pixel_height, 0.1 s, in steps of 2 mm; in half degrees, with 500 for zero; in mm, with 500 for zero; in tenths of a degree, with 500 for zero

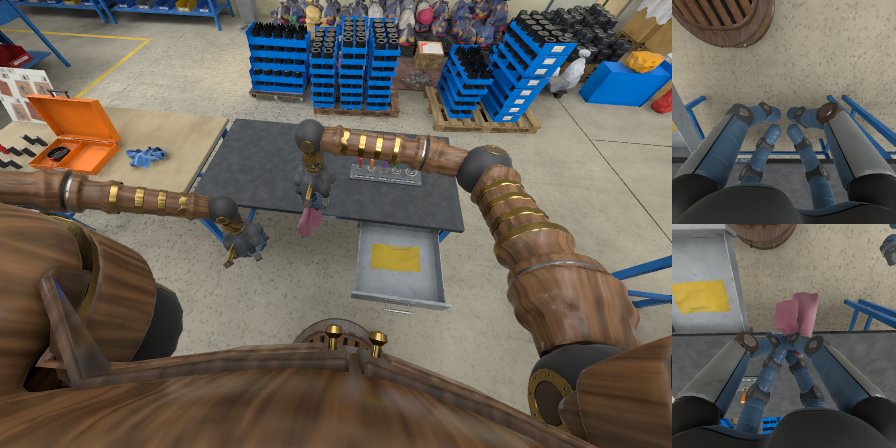R -66 659 475, -1 100 0, -59 -1 80, 6, tips 0 -12 179, 10 -1 180, -2 14 181, -6 1 179. L -310 796 346, 1 100 0, -80 1 -60, 20, tips 0 20 179, 20 0 179, 0 -20 179, -20 0 179. Base. Camera 1742, 0 86 50, 100 0 0

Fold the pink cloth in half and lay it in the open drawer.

R316201542500500500494t500511494i483501489m502478487r515499490 L254250473500500500499i500500500m500500500r500500500 B501501500
